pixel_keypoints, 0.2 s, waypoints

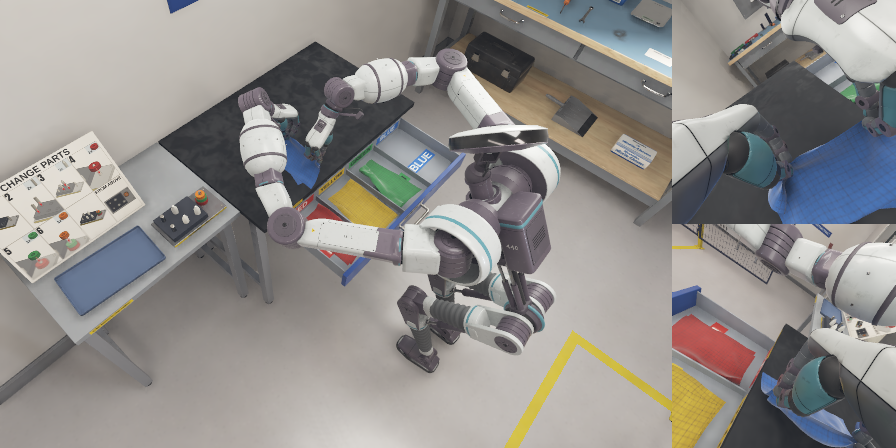R -65 -245 1629, -7 54 84, -66 61 -44, 0, tips 19 51 153, 30 61 154, 5 61 154. L -186 -340 1679, -5 53 85, -66 62 -43, 0, tips 25 -57 152, 30 -75 152, 6 -61 155. Base. Camera 2158, 7 -54 -84

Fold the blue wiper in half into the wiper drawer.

R484362494484394494481398494t506531487i498480491m501490495 L450326494t500474488i499511496m500510495 B500500500
